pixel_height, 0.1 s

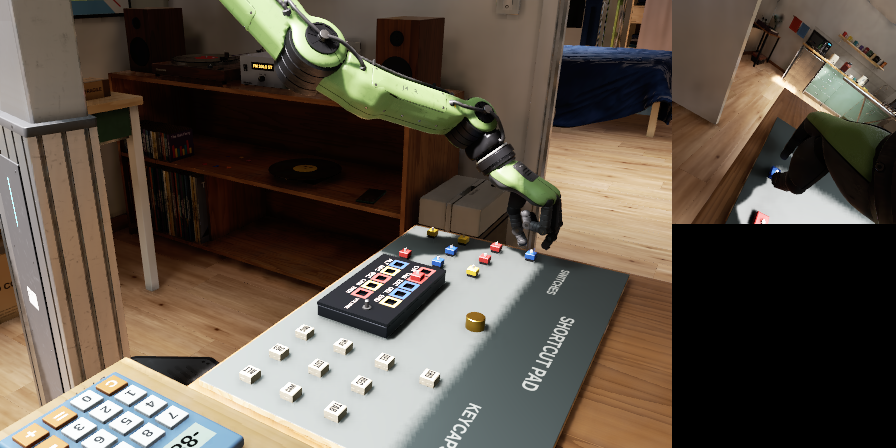R 332 399 921, 9 100 -4, 82 -9 -56, 12, tips 15 28 124, 15 66 125, 7 44 74, -10 40 66. Base. Camera 445, 0 37 93, 100 0 0

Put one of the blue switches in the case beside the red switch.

R533240045500500501501t500500500i500501501m500500500r500500500 B500500500
